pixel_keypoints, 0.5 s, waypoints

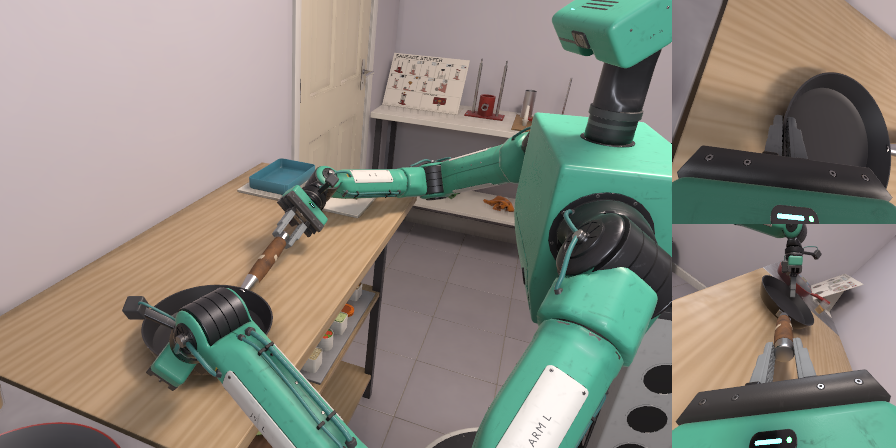R -113 28 1085, -38 60 -70, -63 -73 -28, 26. L -263 217 789, -52 44 73, 38 -65 66, 6. Base. Camera 588, 5 -89 -45

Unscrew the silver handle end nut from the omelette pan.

R471472500448533510445504490 L355673500336696498329712503 B500500500
